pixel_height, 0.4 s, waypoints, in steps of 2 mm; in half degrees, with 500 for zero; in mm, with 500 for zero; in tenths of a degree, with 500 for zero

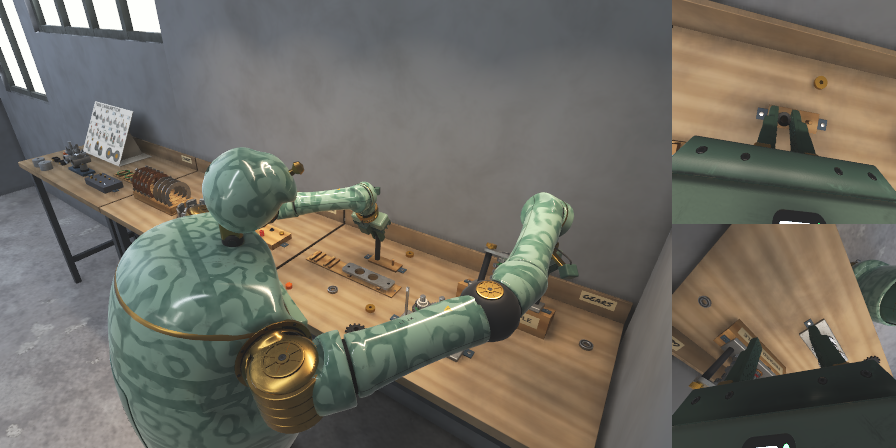R 405 597 708, 1 100 1, -87 1 -49, 66. L 126 700 1154, 31 87 39, 78 1 -63, 17. Base. Camera 1648, -1 49 87, 100 2 0

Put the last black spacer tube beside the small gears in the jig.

R524298526 L379227492500500500483 B500500500
